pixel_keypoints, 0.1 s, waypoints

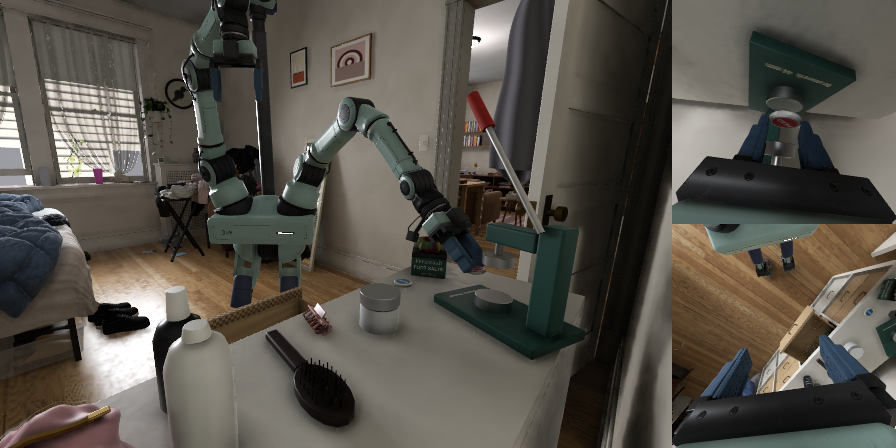R -248 -324 777, -1 98 20, 100 1 0, 94. L 287 81 637, 41 79 -46, 82 -11 56, 42. Camera 1070, 1 -98 -20

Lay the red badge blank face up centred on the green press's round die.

R399231499 L614508470656575464641583469
